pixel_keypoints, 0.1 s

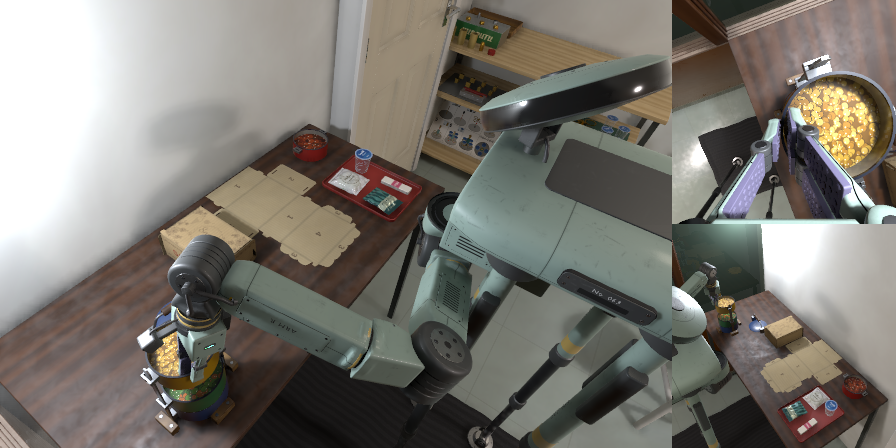R -238 244 729, -24 75 61, -58 -62 53, 7. Base. Camera 925, 8 -69 -72

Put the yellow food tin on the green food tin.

R365663530364731530359717524 B500500500
